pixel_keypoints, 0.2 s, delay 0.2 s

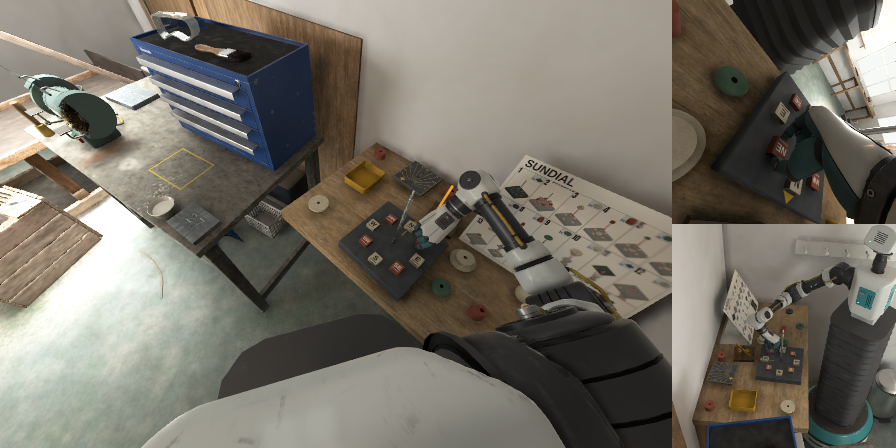R 270 55 724, -17 38 91, -72 58 -38, 15, tips 15 25 124, 15 66 125, 7 45 62, -10 43 56, -22 42 51. Base. Camera 679, 0 -57 -82

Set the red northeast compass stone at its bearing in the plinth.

R608504501589519503580531498t500496500i500504500m500500500r500499500l501499500 B500500500
